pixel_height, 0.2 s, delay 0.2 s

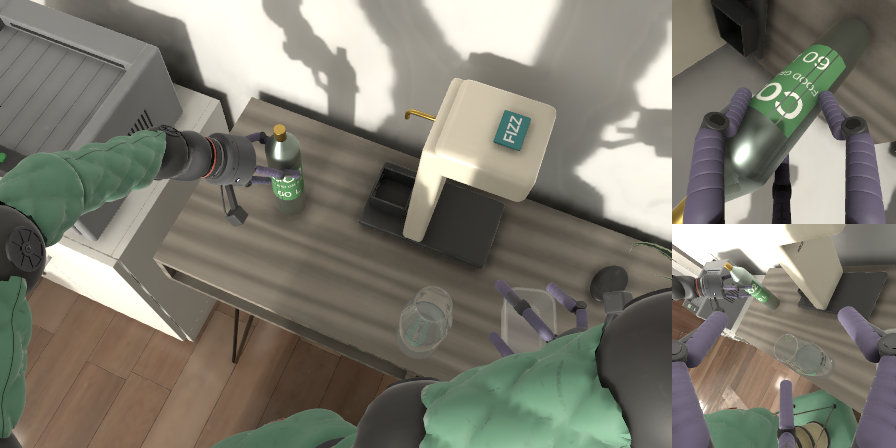R 230 751 237, -42 41 81, 90 10 42, 102. L -103 914 538, 63 71 32, -63 71 -32, 69. Camera 1069, 0 91 42, 100 0 0

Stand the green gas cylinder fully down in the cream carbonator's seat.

R512301317500500500500 L278165155500500500490
